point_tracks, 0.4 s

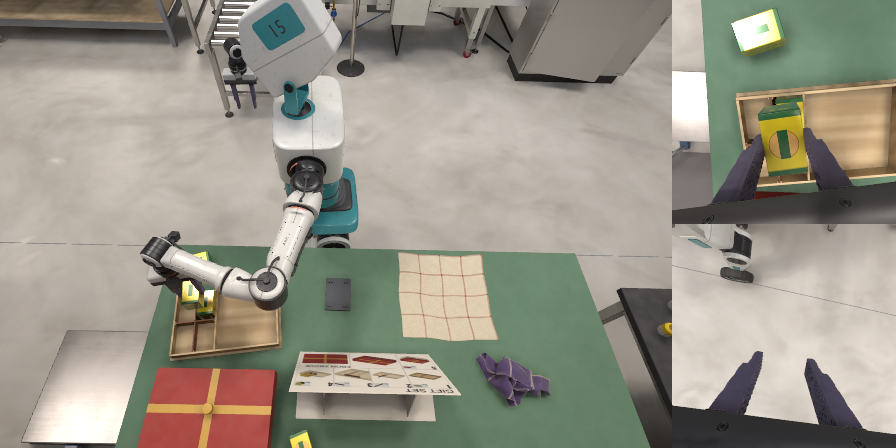R -389 -521 1558, -2 54 84, -100 3 -4, 58. L -449 209 1106, -1 54 84, 98 -14 11, 51. Base. Camera 2017, 2 -53 -84
0: (240.3, 79.8, 1.457)
1: (255.0, 103.7, 1.560)
2: (237.0, 104.1, 1.557)
10: (176.5, 274.1, 1.006)
11: (202.1, 288.6, 1.110)
12: (178.5, 292.2, 1.103)
base: (0.000, 0.000, 0.000)

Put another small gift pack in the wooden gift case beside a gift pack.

0: (240.0, 79.9, 1.456)
1: (254.7, 103.8, 1.558)
2: (236.7, 104.1, 1.555)
10: (177.4, 274.5, 1.005)
11: (201.6, 289.1, 1.109)
12: (180.4, 292.3, 1.102)
base: (0.014, -0.001, -0.051)
